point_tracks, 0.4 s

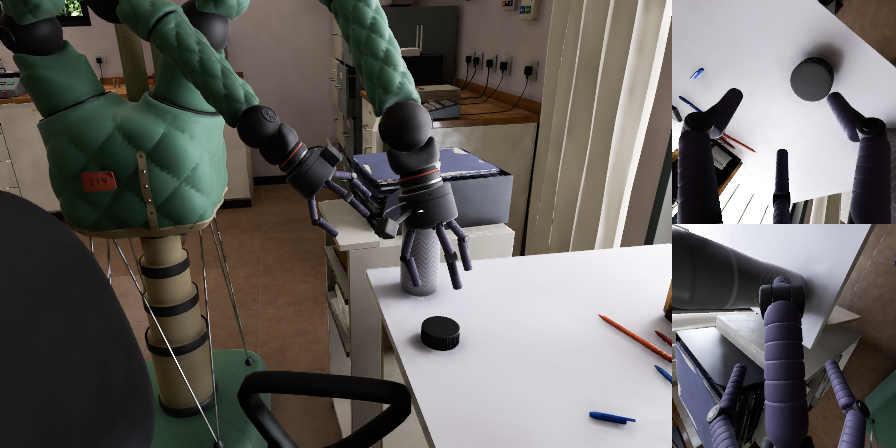R 41 -15 916, 74 65 20, -42 67 -62, 102. L 173 85 759, 28 95 11, -87 20 46, 87. Camera 1244, -3 -92 -39
0: (309.4, 172.4, 0.891)
1: (368.9, 194.5, 0.953)
2: (343.9, 237.0, 0.878)
10: (425.9, 203.9, 0.746)
11: (413.8, 282.4, 0.784)
12: (480.2, 272.0, 0.735)

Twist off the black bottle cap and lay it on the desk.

done
